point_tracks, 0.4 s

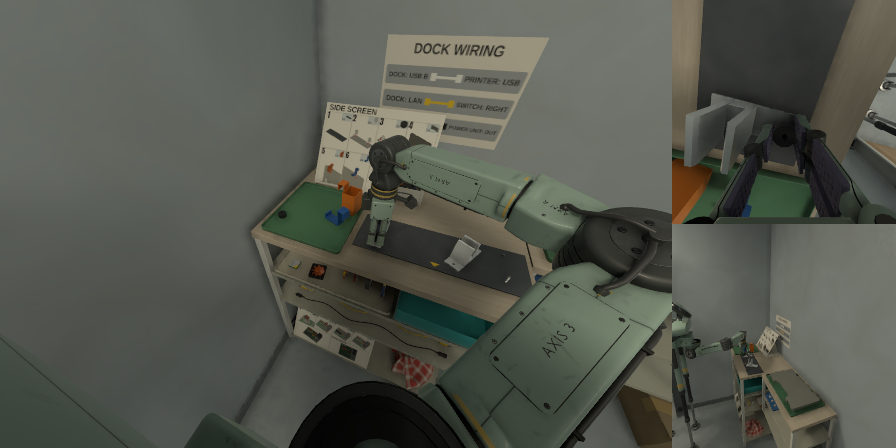R 115 32 646, 0 74 67, -14 67 -73, 25. Base. Head 23 42. Camera 1346, 0 -74 -68
0: (380.7, 200.7, 0.565)
1: (374.9, 228.9, 0.663)
2: (374.7, 239.9, 0.629)
base: (0.000, 0.000, 0.000)
head: (0.405, 0.741)

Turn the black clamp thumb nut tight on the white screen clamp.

0: (380.8, 200.3, 0.563)
1: (369.5, 227.4, 0.664)
2: (380.6, 241.1, 0.624)
